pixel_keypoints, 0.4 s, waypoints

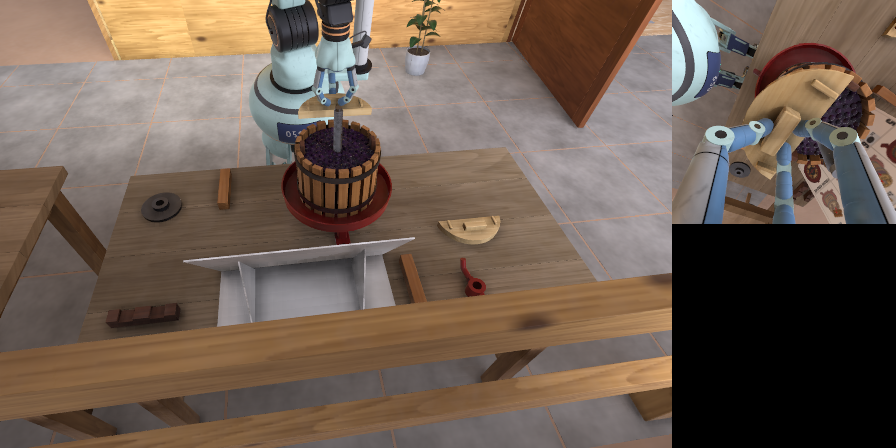R -5 -308 907, -3 63 77, 13 77 -63, 24, tips 0 -22 146, 16 10 145, -17 9 145. Base. Camera 809, 2 -65 -76

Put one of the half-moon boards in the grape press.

R498255515497320508498330519t500508497i501496500m499496499 B500500500
